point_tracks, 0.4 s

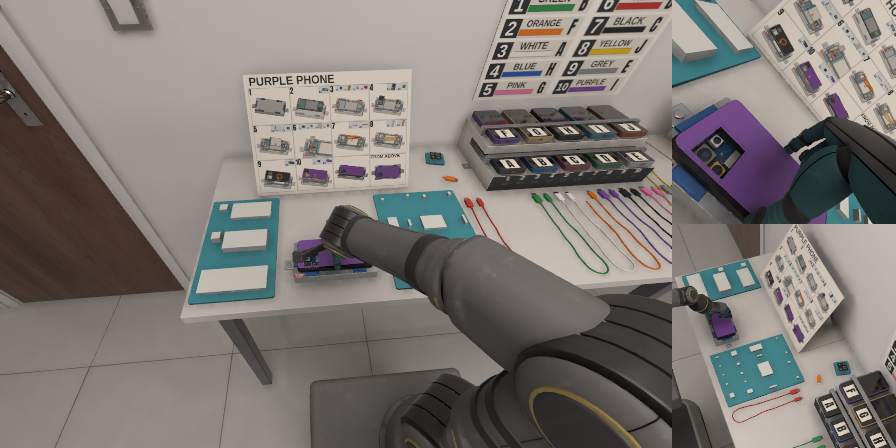R -1 56 639, 3 65 76, -8 -75 65, 48, tips 13 -2 105, 13 80 106, 5 37 55. Base. Head -5 48. Camera 556, 0 -67 -74
0: (332.7, 210.7, 0.548)
1: (336.0, 261.7, 0.617)
2: (333.4, 236.5, 0.661)
3: (0.013, -0.002, 0.105)
4: (0.013, 0.080, 0.106)
5: (0.005, 0.037, 0.055)
base: (0.000, 0.000, 0.000)
head: (-0.086, 0.838)

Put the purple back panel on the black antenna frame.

0: (332.6, 210.9, 0.549)
1: (336.0, 262.3, 0.617)
2: (333.3, 236.1, 0.662)
3: (0.013, -0.004, 0.104)
4: (0.013, 0.081, 0.106)
5: (0.005, 0.036, 0.055)
head: (-0.088, 0.837)
